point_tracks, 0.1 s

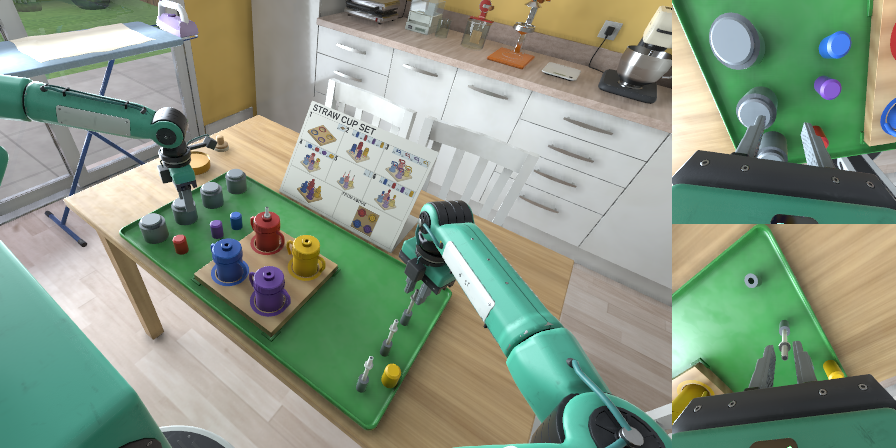R 170 148 761, -10 74 67, 55 61 -58, 24. L -393 -61 934, -10 74 67, 55 60 -58, 48. Base. Camera 721, 10 -73 -67
0: (430.4, 254.2, 0.681)
1: (407.7, 284.8, 0.774)
2: (421.5, 299.6, 0.748)
10: (176.2, 160.6, 0.854)
11: (189.4, 207.1, 0.914)
12: (181.6, 192.5, 0.954)
base: (0.000, 0.000, 0.000)

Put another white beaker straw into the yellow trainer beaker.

0: (429.8, 254.6, 0.681)
1: (411.2, 289.0, 0.767)
2: (417.5, 295.7, 0.756)
10: (176.3, 160.6, 0.854)
11: (189.5, 207.1, 0.914)
12: (181.7, 192.6, 0.954)
